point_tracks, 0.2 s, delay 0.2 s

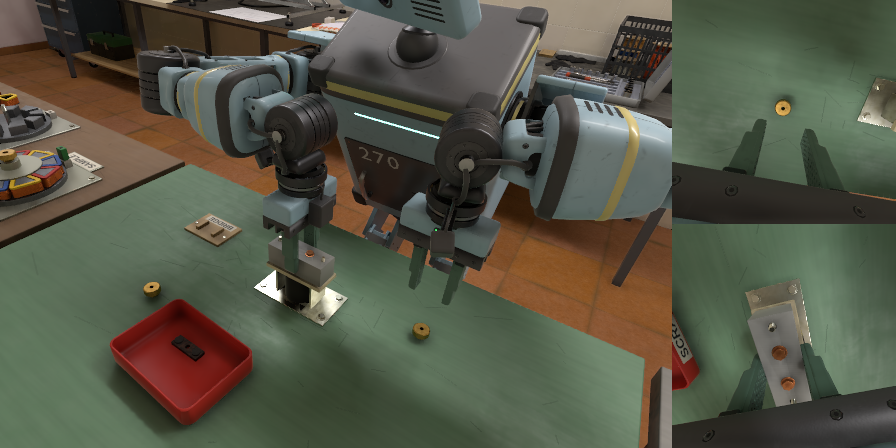R -53 49 660, -5 82 56, 56 -45 70, 36. L 132 86 592, -7 81 58, -83 -37 43, 39. Base. Camera 502, 6 -82 -57
0: (300.4, 186.5, 0.593)
1: (288.5, 264.2, 0.641)
2: (311.1, 245.9, 0.680)
10: (450.4, 213.1, 0.523)
11: (411.7, 276.4, 0.605)
12: (451.1, 294.9, 0.580)
base: (0.000, 0.000, 0.000)

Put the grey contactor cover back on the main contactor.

0: (301.4, 187.7, 0.594)
1: (284.2, 268.2, 0.635)
2: (313.9, 244.4, 0.687)
10: (448.4, 222.5, 0.530)
11: (410.4, 283.9, 0.611)
12: (449.3, 302.5, 0.586)
